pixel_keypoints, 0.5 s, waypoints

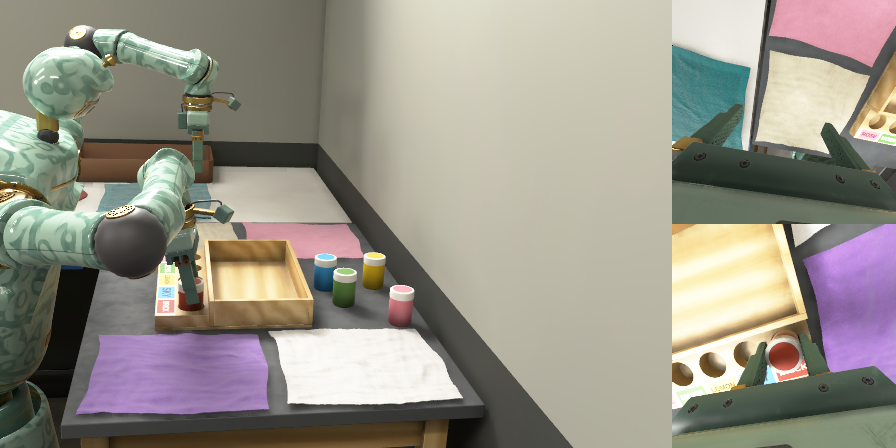R -247 116 1366, 16 94 32, 10 30 -95, 43. L -320 -145 1819, -6 95 29, 19 30 -94, 110. Base. Camera 585, 6 -95 -29

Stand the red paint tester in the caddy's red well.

R342504500359588505356614495 B500500500
